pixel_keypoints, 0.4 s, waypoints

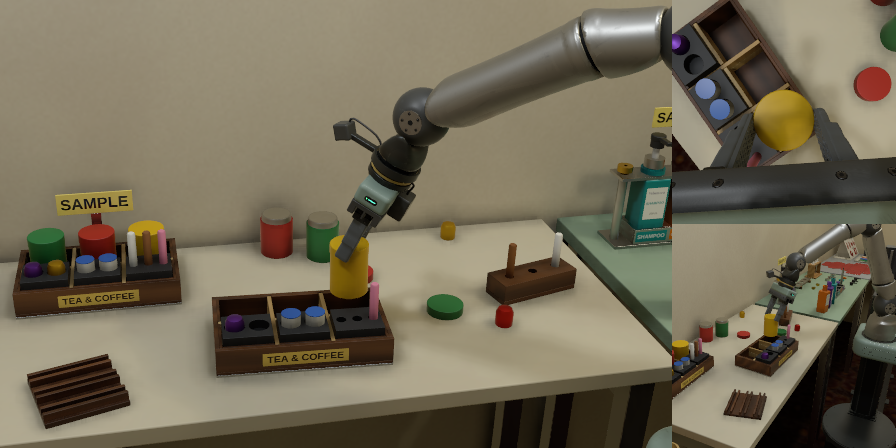R 24 26 1338, -40 75 53, 36 -40 84, 55. Camera 1573, 2 -90 -44

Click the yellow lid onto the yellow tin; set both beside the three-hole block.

R551442503508553506523523500
